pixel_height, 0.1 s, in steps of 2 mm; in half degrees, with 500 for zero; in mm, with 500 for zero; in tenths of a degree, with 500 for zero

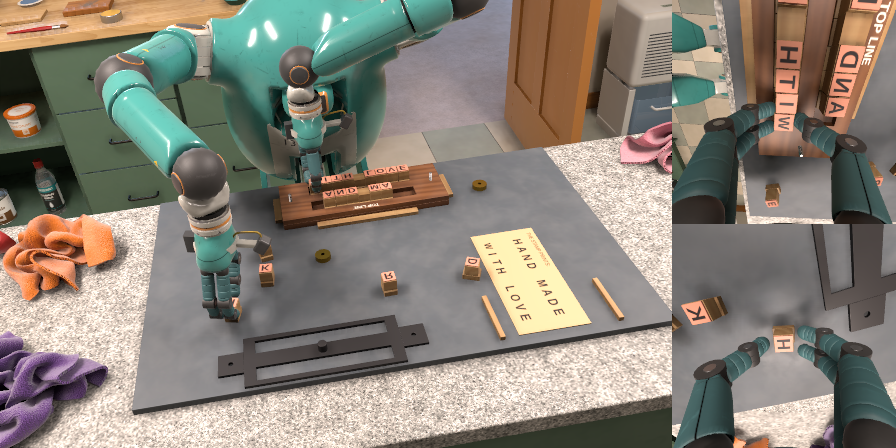R -227 696 758, -1 100 1, -12 1 -99, 31, tips 0 -25 145, 12 23 147, -12 23 147. L -101 689 1073, 1 100 1, 15 1 -99, 17, tips 0 18 145, 12 -16 147, -12 -17 146. Base. Camera 1605, -5 60 80, 100 9 0

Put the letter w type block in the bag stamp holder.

R229301452500501499490t500505500i500494500m500495500 L314180458500500500502t500502500i500498500m500498500 B500500500
